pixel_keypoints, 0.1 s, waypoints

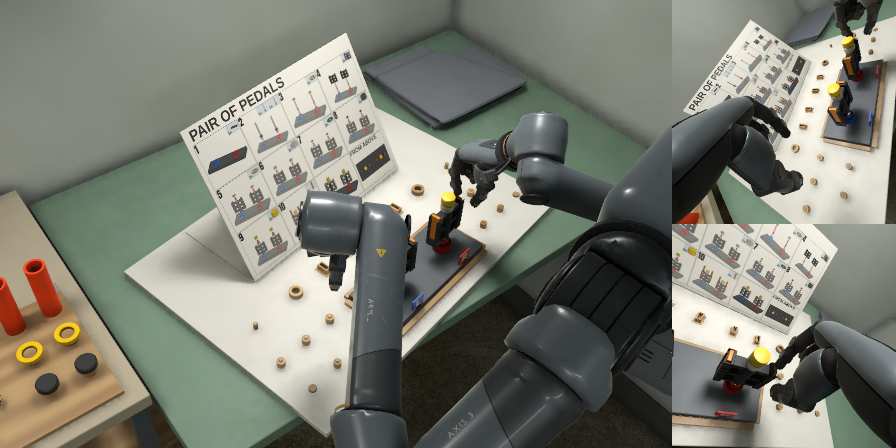R 234 -54 1318, -4 69 72, -51 -64 58, 9, tips 16 29 123, 25 66 125, 6 44 74, -13 41 67. L -5 61 1113, -1 71 71, 10 70 -70, 31, tips 16 -14 123, 26 -79 125, 6 -43 75, -13 -40 67. Base. Camera 1045, 0 -71 -71

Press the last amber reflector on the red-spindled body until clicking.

R643374500635458501627446498t500500500i500500500m500500500r500500500 L496472500498576501494542499t500500500i500500500m500500500r500500499 B500500500
